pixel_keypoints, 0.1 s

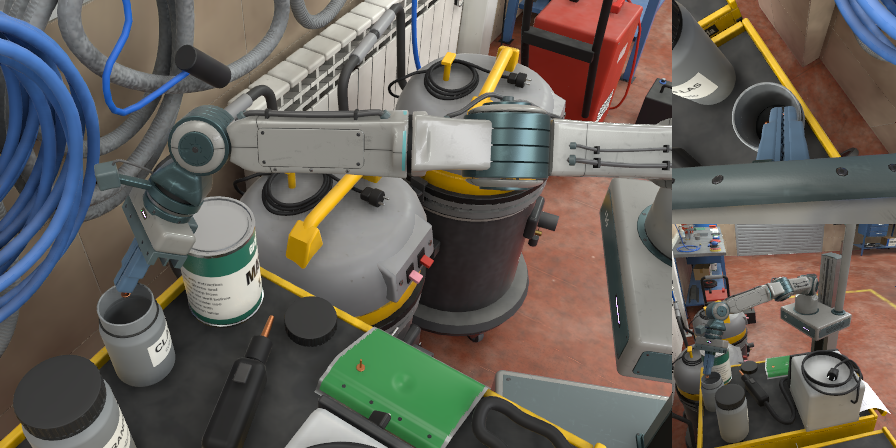R -270 73 883, -53 76 37, -47 -63 63, 1. Camera 1760, 0 -71 -71

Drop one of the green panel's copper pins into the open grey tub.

R331475500295598493287567507
